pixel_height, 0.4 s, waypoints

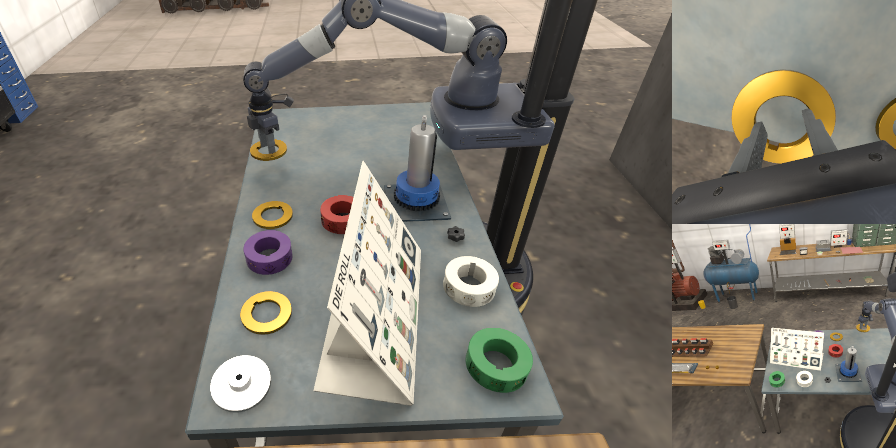R -240 722 1220, 1 100 -1, 56 -1 -83, 45. Base. Camera 815, -2 65 76, 100 4 0

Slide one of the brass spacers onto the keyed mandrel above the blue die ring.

R286133149498449502521 B500500500
